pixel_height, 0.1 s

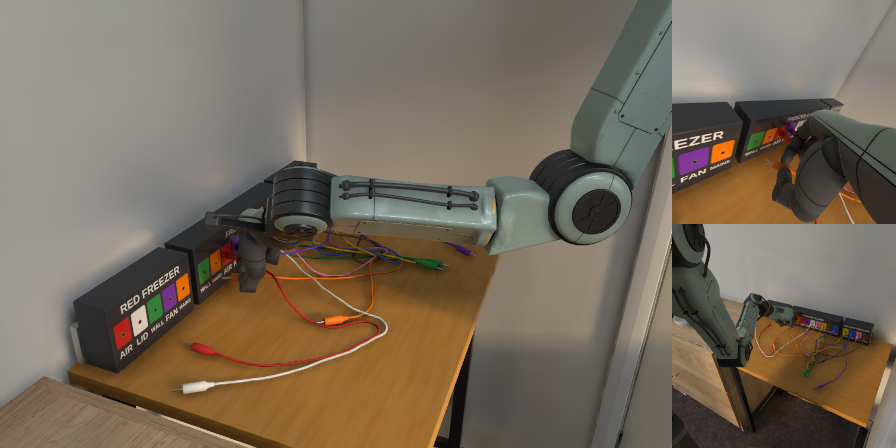R -145 450 780, -29 95 12, -15 -17 97, 0, tips 21 42 128, 25 66 131, 8 54 76, -13 51 67. Camera 494, 0 41 91, 100 0 0

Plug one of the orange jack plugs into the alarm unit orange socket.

R243274050503516499501t502510496i502490495m500500500r500500500
